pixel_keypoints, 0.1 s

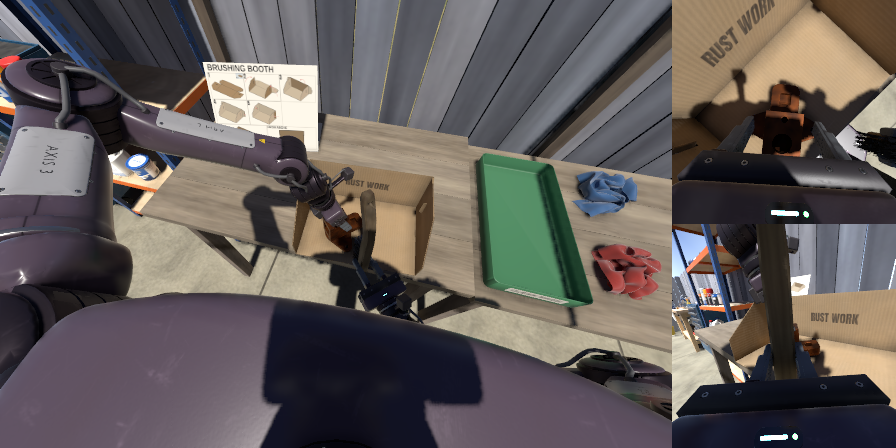R 72 99 609, -45 -77 44, 89 -39 23, 29. L 12 -26 679, 35 30 89, 46 77 -44, 84. Base. Camera 679, 0 -50 -87

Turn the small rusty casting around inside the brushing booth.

R550613502523555507529550497 L487471536511511530496473529 B500500500
